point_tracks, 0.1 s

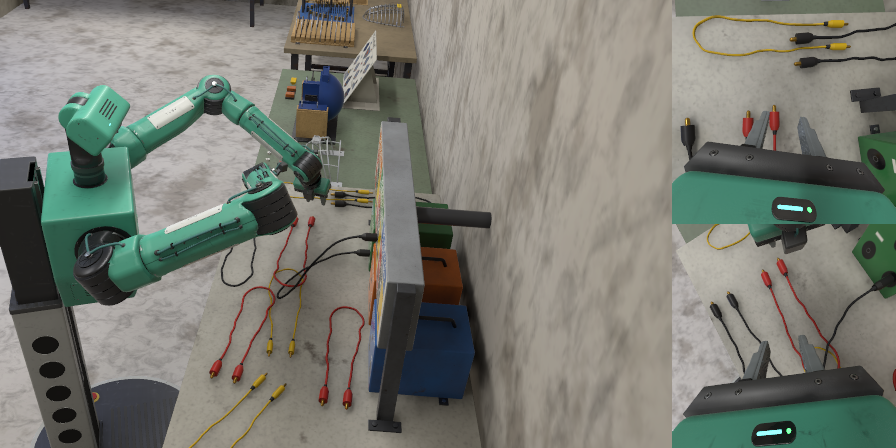R -181 -28 1947, 14 46 88, 92 27 -29, 43. L -66 -81 2152, 10 44 89, 95 23 -22, 43. Base. Camera 1287, 7 -81 -58
0: (265.3, 193.7, 1.842)
1: (265.5, 210.9, 1.956)
2: (284.0, 216.5, 1.938)
10: (310.3, 180.5, 2.045)
11: (323.9, 200.7, 2.145)
12: (306.2, 196.6, 2.159)
base: (0.000, 0.000, 0.000)

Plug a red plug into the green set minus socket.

0: (264.5, 193.4, 1.883)
1: (261.6, 210.1, 1.997)
2: (280.9, 214.0, 1.986)
10: (309.7, 183.5, 2.054)
11: (321.7, 202.3, 2.158)
12: (303.5, 199.3, 2.166)
